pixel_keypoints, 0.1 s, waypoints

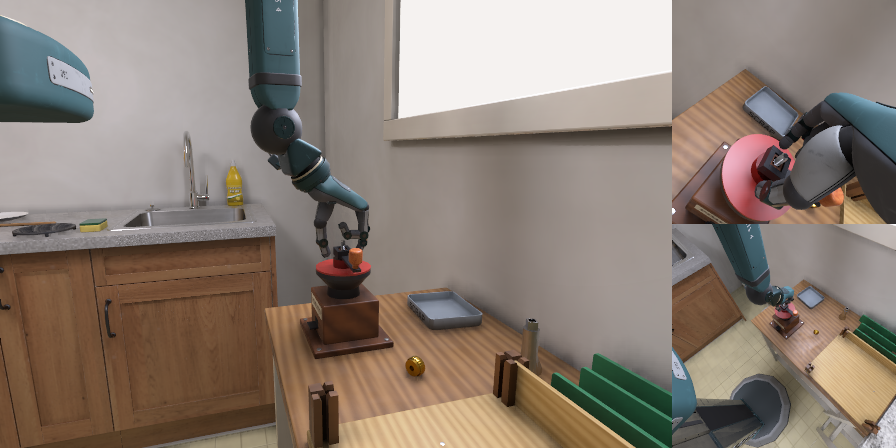R 12 43 688, -2 95 31, 96 -6 27, 28, tips 15 17 124, 15 77 125, 6 43 74. Base. Camera 1189, -1 -98 -19

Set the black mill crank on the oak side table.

R508435499494536500518533498t500505500i500495500m500500499 B500500500
